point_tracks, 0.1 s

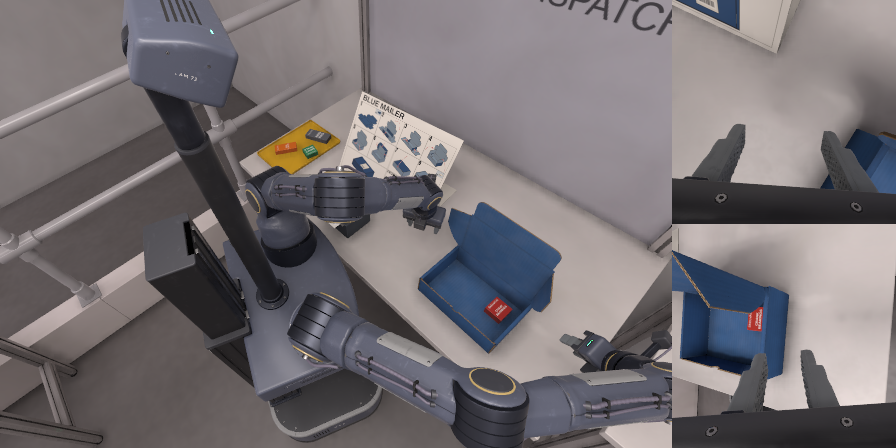R 516 265 783, -1 2 100, 72 69 -1, 30. L 268 6 1108, 20 38 90, 90 30 -33, 69. Base. Camera 1831, -9 -59 -80
0: (616.3, 365.8, 0.663)
1: (564.4, 337.2, 0.784)
2: (581.1, 353.3, 0.783)
10: (423.2, 208.7, 0.999)
11: (436.8, 229.3, 1.093)
12: (408.5, 220.6, 1.122)
base: (0.000, 0.000, 0.000)

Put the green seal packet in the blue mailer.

0: (616.3, 365.7, 0.663)
1: (564.3, 337.1, 0.783)
2: (581.1, 353.2, 0.783)
10: (407.5, 195.7, 1.034)
11: (421.4, 215.4, 1.131)
12: (393.5, 209.4, 1.155)
